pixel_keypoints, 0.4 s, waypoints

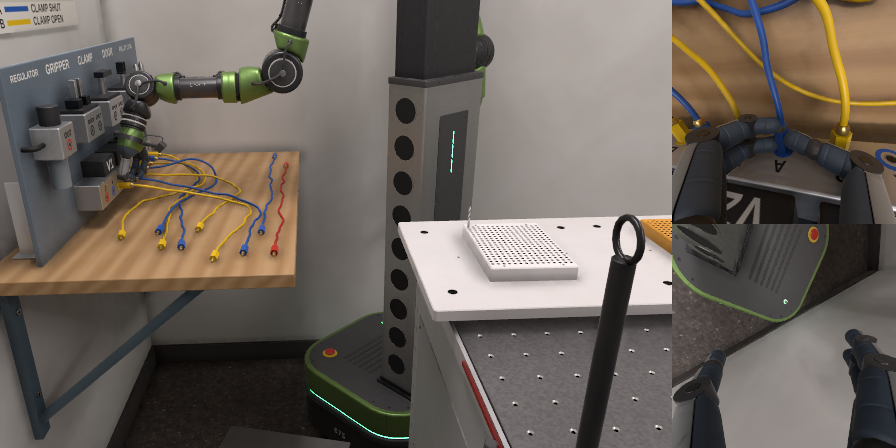R 330 30 1867, -36 80 48, -89 -45 6, 126, tips 0 -75 146, 12 74 147, -12 74 147. L -522 -112 1465, -16 81 57, -16 55 -82, 3, tips 0 9 127, 12 -11 130, -12 -13 132. Base. Camera 1346, -1 -93 -37

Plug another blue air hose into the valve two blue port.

R616468500619527500579497500t500500500i500500500m500500500 L296372500294439495301429504t500512503i500493500m500495498
